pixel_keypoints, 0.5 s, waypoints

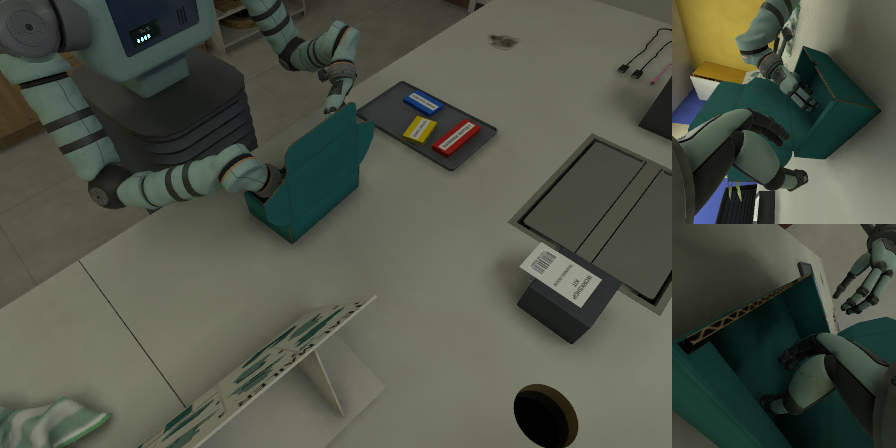R -74 -33 919, 29 74 60, 67 -61 43, 46, tips 12 10 104, 18 69 105, 4 68 105. L 22 -201 937, 36 84 41, 45 -54 71, 46, tips 12 -10 104, 18 -69 106, 3 -69 105. Base. Camera 1470, -3 -61 -79

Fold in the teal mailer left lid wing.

R446414509454496505477467510t500500500i504501500m500500500 L523265500521342518521355501t500500500i500500500m500500500 B500500500
